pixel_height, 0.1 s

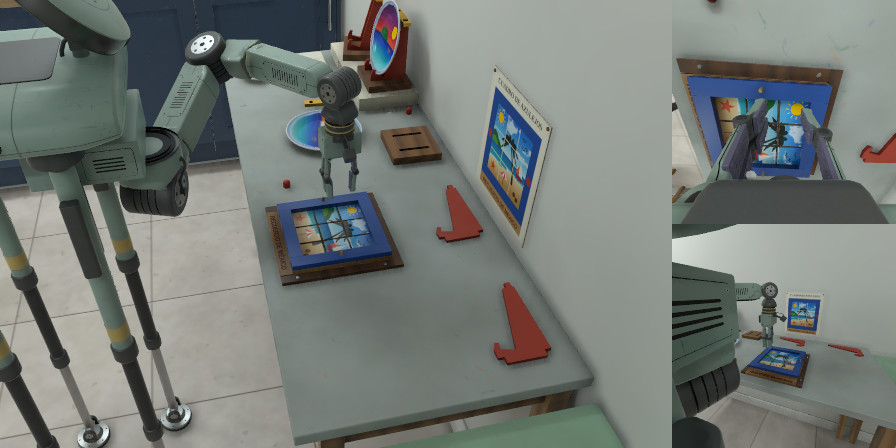R 6 873 1174, 1 100 0, 96 -1 28, 43. Base. Camera 959, 0 64 77, 100 0 0

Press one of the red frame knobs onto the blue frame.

R320175086500496501489 B500500500
